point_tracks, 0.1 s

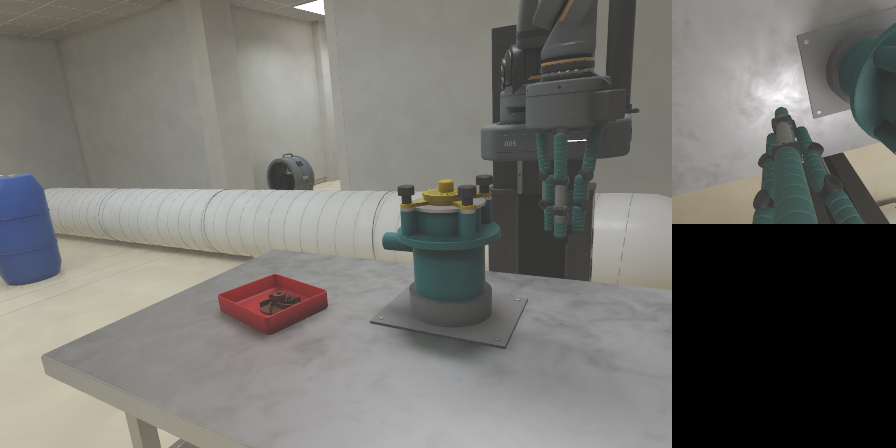R 326 0 635, 9 97 23, -99 7 10, 25. Camera 1104, -9 -97 -23
0: (564.2, 138.8, 0.607)
1: (578.3, 222.2, 0.633)
2: (545.6, 224.5, 0.637)

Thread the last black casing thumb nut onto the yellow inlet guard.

0: (544.2, 100.0, 0.612)
1: (554.5, 183.9, 0.643)
2: (531.8, 187.1, 0.638)
